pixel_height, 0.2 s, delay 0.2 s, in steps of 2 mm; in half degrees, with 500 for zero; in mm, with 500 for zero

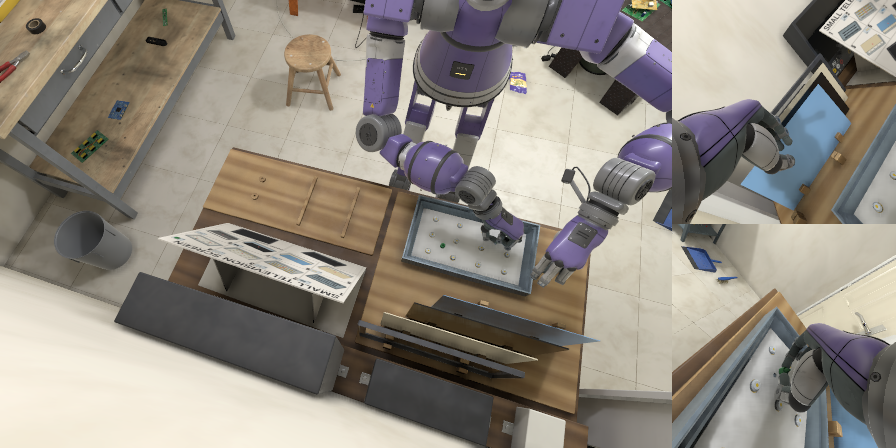R 362 976 333, -4 95 -31, 95 -5 -29, 2, tips 17 34 106, 19 57 108, 6 45 63, -10 43 56. L 375 790 206, -10 94 -33, 66 31 69, 15, tips 15 -32 125, 23 -62 125, 6 -61 125, -10 -40 66. Camera 1853, -6 92 38, 100 7 0

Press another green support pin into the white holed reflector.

R496244435494499494498t500506497i501492495m500500500r500500500 L542272531500500500499t500500500i500500500m500501499r500500500
